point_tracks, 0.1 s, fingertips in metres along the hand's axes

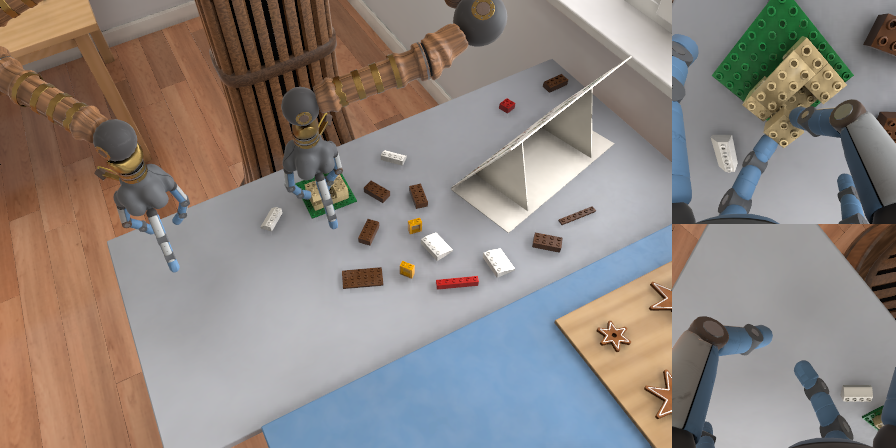R -410 -1 1382, 10 58 81, 92 -36 15, 41, tips 0 -30 179, 146 0 157, 0 30 179, -146 0 157. L -50 -86 1470, 9 58 81, 92 -35 15, 26, tips 0 21 178, 115 0 177, 0 -24 178, -116 0 177. Base. Camera 1197, -9 -58 -81
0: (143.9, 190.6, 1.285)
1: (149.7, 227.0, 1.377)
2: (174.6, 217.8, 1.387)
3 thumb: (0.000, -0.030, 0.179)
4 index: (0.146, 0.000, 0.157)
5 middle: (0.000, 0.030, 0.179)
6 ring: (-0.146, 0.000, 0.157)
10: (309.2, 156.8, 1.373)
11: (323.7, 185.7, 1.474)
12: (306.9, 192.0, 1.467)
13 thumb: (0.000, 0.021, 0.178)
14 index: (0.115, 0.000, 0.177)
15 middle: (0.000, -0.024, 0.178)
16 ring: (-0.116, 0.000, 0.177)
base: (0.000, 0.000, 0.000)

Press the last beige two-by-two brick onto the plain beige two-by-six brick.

0: (144.0, 190.6, 1.285)
1: (149.7, 227.1, 1.377)
2: (174.7, 217.8, 1.387)
4 index: (0.147, 0.000, 0.156)
5 middle: (0.000, 0.031, 0.179)
6 ring: (-0.147, 0.000, 0.157)
10: (310.3, 160.1, 1.385)
11: (321.8, 189.6, 1.485)
12: (310.5, 193.8, 1.480)
13 thumb: (0.000, 0.008, 0.171)
15 middle: (0.000, -0.004, 0.168)
